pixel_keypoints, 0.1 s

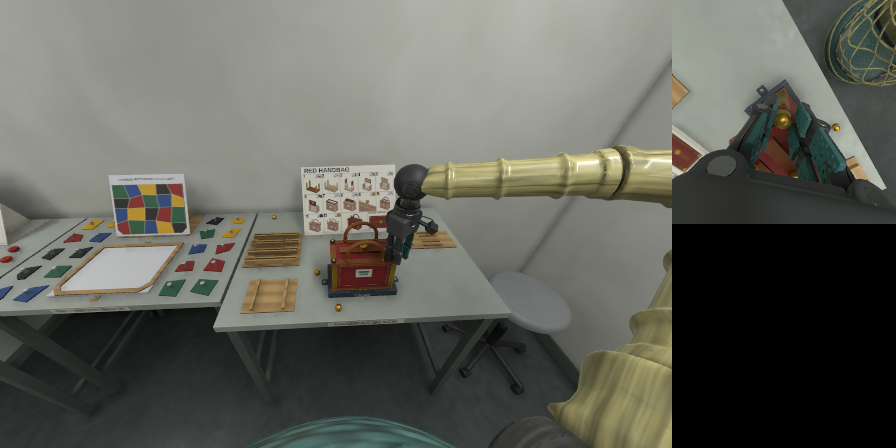R 183 87 669, 1 80 60, -76 39 -52, 24. Base. Camera 648, 0 -80 -59

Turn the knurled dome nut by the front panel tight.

R567493500564537501555547499 B500500500
